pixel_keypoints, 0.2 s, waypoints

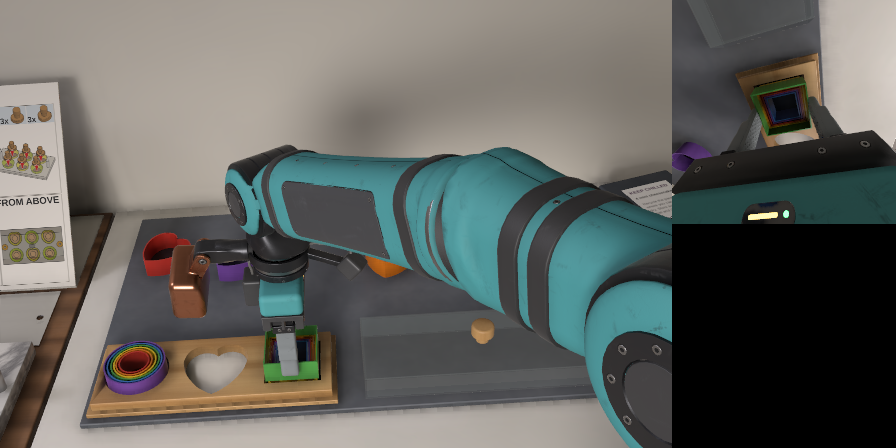R -56 148 984, 6 82 57, 3 57 -82, 64. Camera 734, -6 -82 -57

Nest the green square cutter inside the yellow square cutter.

R446572505456655501454717509
